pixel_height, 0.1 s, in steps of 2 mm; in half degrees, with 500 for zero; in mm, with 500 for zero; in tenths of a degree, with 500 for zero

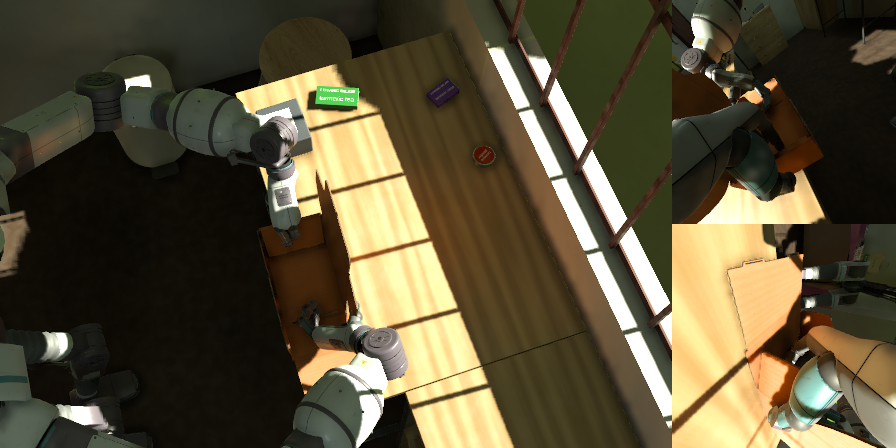R -62 1838 570, -6 51 86, -94 27 -22, 63, tips 21 16 153, 30 100 154, 6 100 154. L -175 1814 760, -1 100 4, -26 -4 97, 22, tips 22 -33 152, 22 -96 154, 9 -54 88. Base. Camera 2644, -3 92 39, 100 3 0

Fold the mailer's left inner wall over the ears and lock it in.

R331307394499500497506t500503500i510518501m500500500 L285228412512500503496t500498500i500504500m500500501 B500500500
